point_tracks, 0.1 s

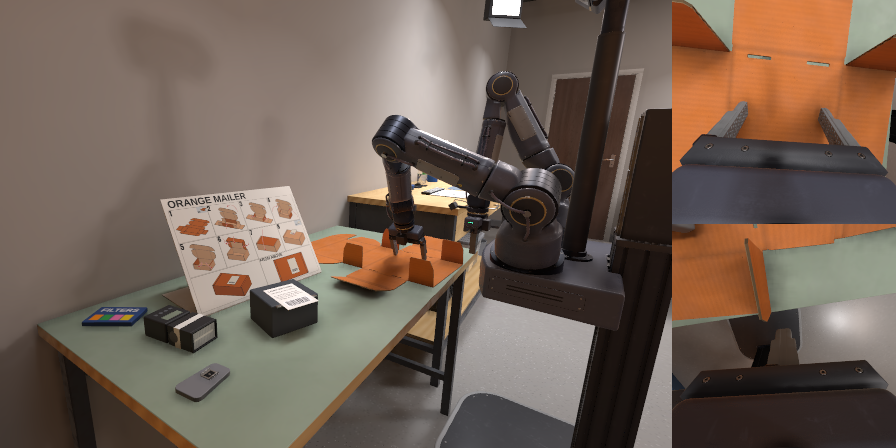R 475 90 1236, -2 97 23, 61 -16 78, 0. L 263 109 1275, 24 81 53, 80 15 -58, 99. Base. Camera 415, 2 -97 -23
0: (475.7, 215.2, 1.209)
1: (470.9, 249.7, 1.228)
2: (472.7, 248.4, 1.243)
10: (404.1, 226.4, 1.211)
11: (424.3, 256.8, 1.240)
12: (393.6, 250.3, 1.309)
base: (0.000, 0.000, 0.000)

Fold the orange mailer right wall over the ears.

0: (474.1, 218.5, 1.204)
1: (469.3, 253.1, 1.224)
2: (471.1, 251.8, 1.239)
10: (405.0, 228.5, 1.216)
11: (425.0, 258.8, 1.246)
12: (394.5, 251.9, 1.316)
